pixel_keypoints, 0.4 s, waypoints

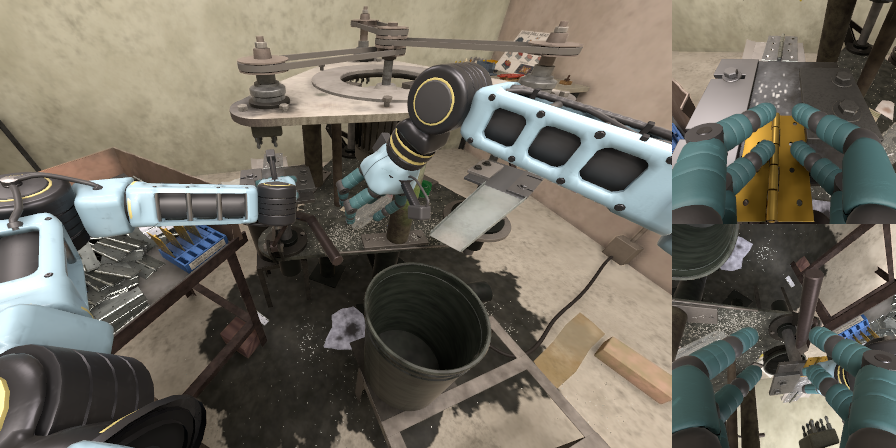R 46 -28 458, -35 49 80, -89 10 -45, 39, tips 19 -28 131, 19 28 131, -19 28 131, -19 -28 131. L -148 -93 658, -21 -26 94, 97 -15 17, 12, tips 18 14 131, 19 -14 131, -19 -15 132, -19 14 131. Base. Head 29 40. Camera 572, 0 -76 -65

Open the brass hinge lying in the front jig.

R561406501540473503509477498t500500500i500501500m500500500r500500500 L437454478443443481434444483t500496501i500505500m500502500r500495500 B500500500 E500500
